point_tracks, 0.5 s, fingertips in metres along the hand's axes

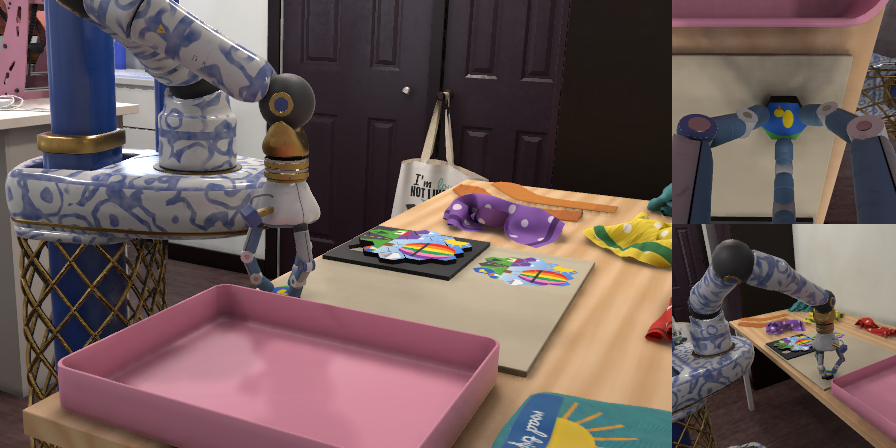R -70 84 1082, -2 97 24, -55 -21 80, 31, tips 0 -23 146, 21 12 146, -20 11 145. Base. Camera 382, 3 -97 -24
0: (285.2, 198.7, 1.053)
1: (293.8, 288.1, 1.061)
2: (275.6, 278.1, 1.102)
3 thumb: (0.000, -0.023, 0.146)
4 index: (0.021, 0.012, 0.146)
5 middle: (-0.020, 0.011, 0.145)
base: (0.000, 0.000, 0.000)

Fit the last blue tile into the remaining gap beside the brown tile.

0: (285.4, 190.5, 1.051)
1: (290.7, 278.3, 1.067)
2: (278.9, 272.0, 1.093)
3 thumb: (0.000, -0.017, 0.143)
4 index: (0.011, 0.006, 0.142)
5 middle: (-0.011, 0.006, 0.141)
